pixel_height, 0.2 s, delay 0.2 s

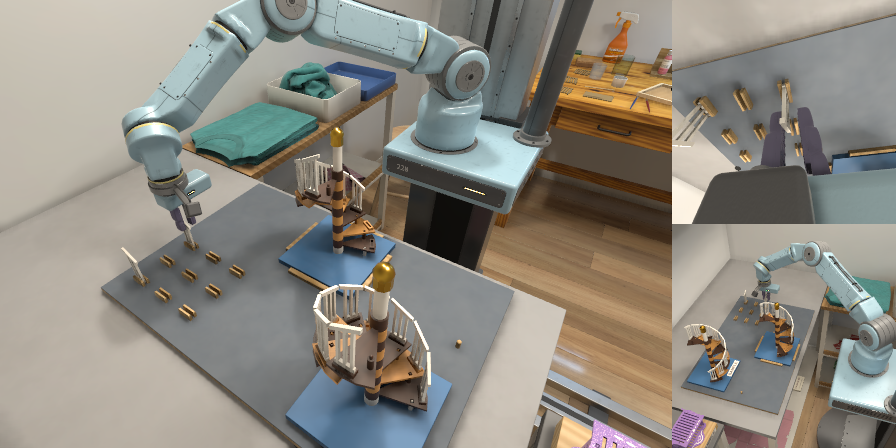R -318 486 597, 0 100 0, 57 0 82, 14. Base. Camera 566, -1 64 77, 100 1 0

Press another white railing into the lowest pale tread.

R182222080500500500486
